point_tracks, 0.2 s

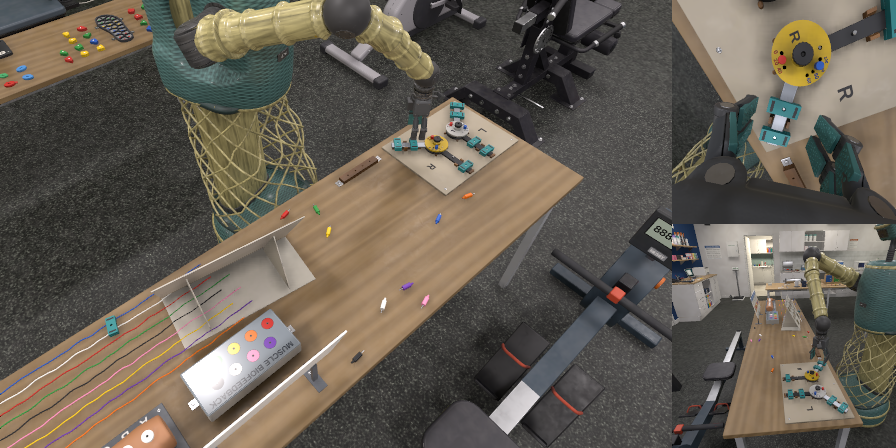R 292 -347 1695, -1 61 79, 3 79 -61, 74. Base. Camera 1232, 0 -61 -79
0: (420.2, 100.6, 1.600)
1: (413.5, 119.3, 1.724)
2: (417.0, 136.4, 1.666)
base: (0.000, 0.000, 0.000)

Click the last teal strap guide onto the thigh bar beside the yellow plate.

0: (420.5, 99.3, 1.595)
1: (413.8, 118.1, 1.719)
2: (417.2, 135.2, 1.661)
